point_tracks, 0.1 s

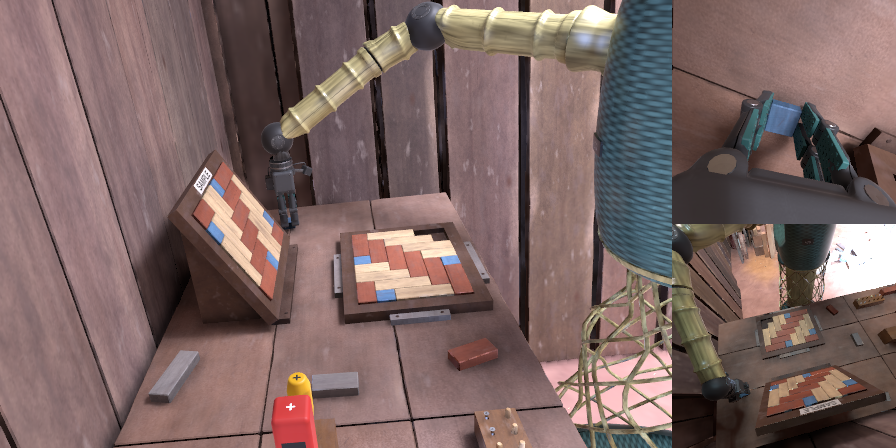R -134 -20 1536, 10 90 42, 12 40 -91, 39. Base. Camera 642, -10 -90 -42
0: (282.1, 176.5, 1.486)
1: (287.7, 211.9, 1.563)
2: (288.6, 219.9, 1.510)
base: (0.000, 0.000, 0.000)

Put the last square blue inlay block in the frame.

0: (282.4, 168.5, 1.475)
1: (288.3, 207.1, 1.534)
2: (288.8, 209.8, 1.516)
